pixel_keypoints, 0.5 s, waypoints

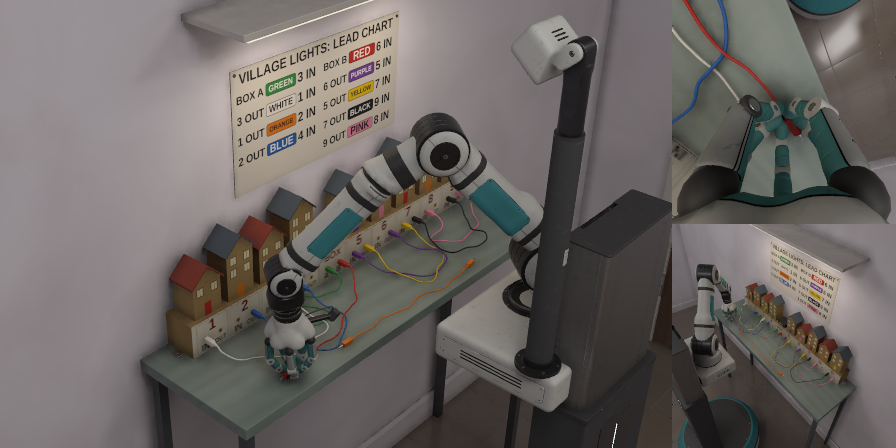R -90 306 2159, 6 81 59, -59 50 -63, 13, tips 0 -12 145, 9 -3 143, 12 11 146, -12 11 146, -10 -3 143. Base. Camera 2229, 1 -86 -50

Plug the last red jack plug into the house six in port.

R452636494463691496451708494t500495501i505498503m498503501r502503501l495498503 B500500500
